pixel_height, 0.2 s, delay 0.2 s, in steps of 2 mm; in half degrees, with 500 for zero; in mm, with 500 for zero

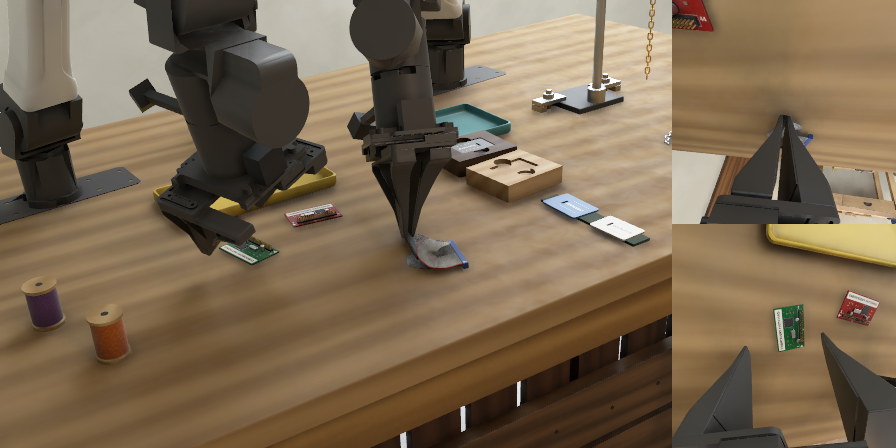R -132 362 762, 13 96 25, 63 -28 73, 73. L 40 391 782, 4 89 -45, 98 5 18, 4. Camera 1265, -3 44 90, 100 8 0

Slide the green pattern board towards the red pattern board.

R228222449503453469499 L403225437500500500497
